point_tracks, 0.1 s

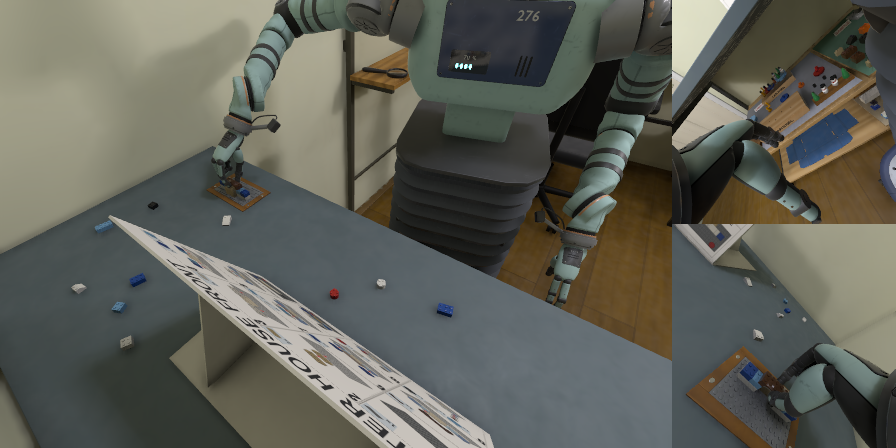R -247 -103 785, 1 76 65, -64 50 -58, 4, tips 13 29 103, 13 52 105, 6 38 53. L 496 150 758, 4 73 68, 40 -64 66, 81, tips 13 10 103, 18 -89 104, 3 -90 105. Base. Camera 1286, -4 -73 -68
0: (220.2, 133.1, 0.707)
1: (236.0, 178.1, 0.792)
2: (227.9, 182.3, 0.778)
3: (0.013, 0.029, 0.103)
4: (0.013, 0.052, 0.105)
5: (0.006, 0.038, 0.053)
10: (572.5, 253.1, 0.676)
11: (548.2, 271.5, 0.791)
12: (549.7, 305.0, 0.725)
13: (0.013, 0.010, 0.103)
14: (0.018, -0.089, 0.104)
15: (0.003, -0.090, 0.105)
base: (0.000, 0.000, 0.000)

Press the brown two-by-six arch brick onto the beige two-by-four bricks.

0: (220.7, 133.3, 0.708)
1: (235.9, 178.4, 0.792)
2: (229.0, 182.0, 0.780)
3: (0.015, 0.039, 0.100)
4: (0.015, 0.039, 0.101)
5: (0.006, 0.038, 0.052)
10: (572.6, 252.9, 0.676)
11: (548.3, 271.4, 0.792)
12: (549.7, 304.8, 0.725)
